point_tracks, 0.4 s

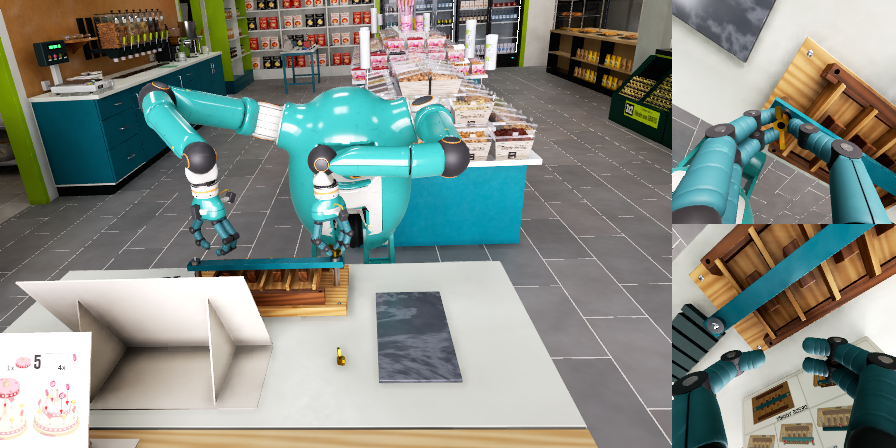R -292 66 1210, 5 91 40, 84 18 -52, 36, tips 0 -27 130, 12 26 131, -12 26 130. L -6 65 1266, 10 91 40, -88 27 -39, 7, tips 0 12 145, 12 -14 146, -12 -10 146. Base. Camera 696, -5 -91 -40
0: (206.7, 204.2, 1.162)
1: (206.2, 247.9, 1.225)
2: (222.8, 252.7, 1.196)
3: (0.000, -0.027, 0.130)
4: (0.012, 0.026, 0.131)
5: (-0.012, 0.026, 0.130)
10: (327.2, 204.8, 1.218)
11: (327.7, 250.2, 1.260)
12: (337.1, 247.1, 1.271)
13: (0.000, 0.012, 0.145)
14: (0.012, -0.014, 0.146)
15: (-0.012, -0.010, 0.146)
base: (0.000, 0.000, 0.000)

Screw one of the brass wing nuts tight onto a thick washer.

0: (206.6, 204.2, 1.162)
1: (206.2, 247.9, 1.225)
2: (222.8, 252.7, 1.196)
3: (0.000, -0.028, 0.130)
4: (0.012, 0.025, 0.131)
10: (327.3, 204.7, 1.218)
11: (328.8, 249.6, 1.263)
12: (336.1, 247.7, 1.269)
13: (0.000, 0.005, 0.143)
14: (0.012, -0.006, 0.143)
15: (-0.012, -0.006, 0.144)
